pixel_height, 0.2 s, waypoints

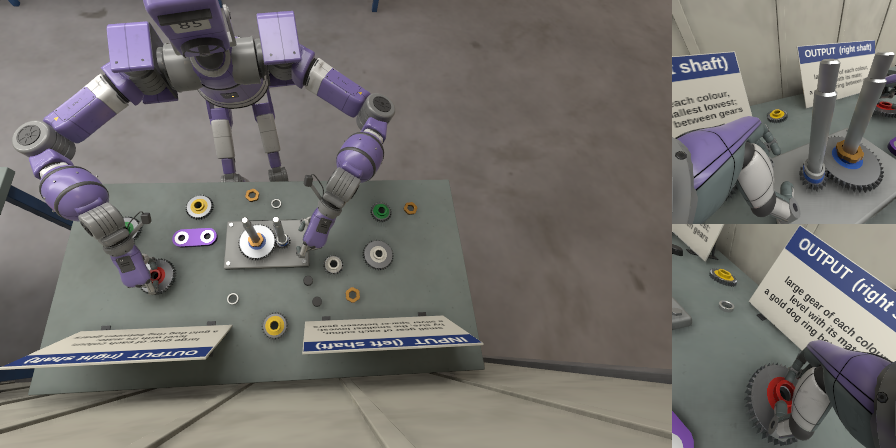R -455 920 175, 3 100 1, 30 0 -95, 17, tips 17 24 107, 17 68 108, 6 45 63, -10 42 56. L -56 873 278, -49 87 4, 9 0 100, 27, tips 16 -18 106, 16 -76 107, 6 -44 74, -10 -40 66. Base. Camera 944, 6 93 35, 100 -6 0

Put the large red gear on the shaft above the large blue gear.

R154272054500499500485t501516494i503485492m500500500r500500500 L297238071500500500501t500500500i500501500m500500500r500500500 B500500500
